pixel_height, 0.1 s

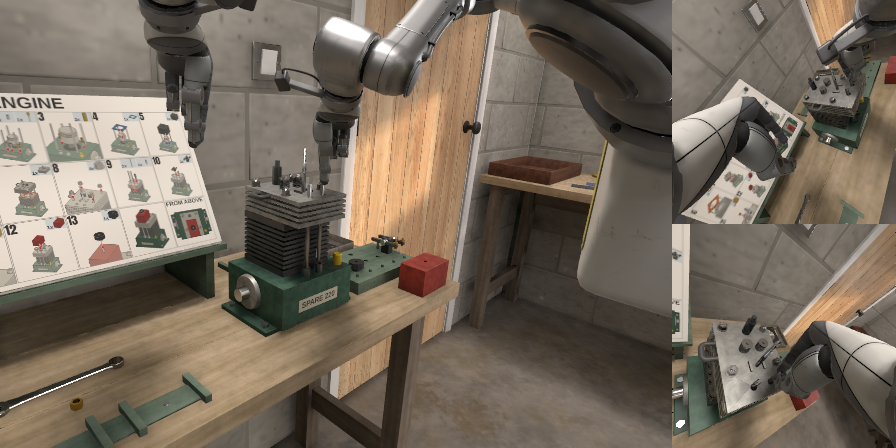R -11 146 772, -1 100 8, -2 -8 100, 0, tips 17 40 134, 18 58 136, 7 49 67, -11 46 61. L -186 70 609, 0 100 0, 19 0 -98, 14, tips 15 -31 134, 16 -74 136, 7 -47 80, -11 -43 71. Base. Camera 422, 2 29 96, 100 -6 0

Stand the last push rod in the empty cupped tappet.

R324174274t504510497i502488496m500500500r500499501 L195133352500500500501t500500500i500500500m500500500r500500500 B500500500
